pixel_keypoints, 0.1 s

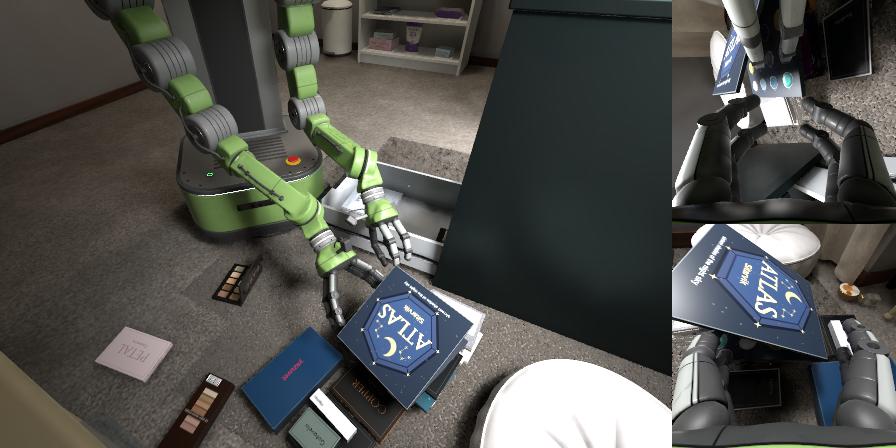R 57 178 713, 53 83 -17, -76 37 -54, 126, tips 19 -74 147, 18 74 147, -18 74 147, -18 -74 147. L 146 85 791, 32 94 -9, -25 17 95, 47, tips 19 28 146, 18 -35 151, -18 -28 147, -18 28 147. Camera 783, -2 -74 -67

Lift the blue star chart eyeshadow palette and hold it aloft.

R495552498546597498499646498t500500500i500500500m500500500r500499499 L538492509550560503561558512t500500500i500504497m500500500r500500500
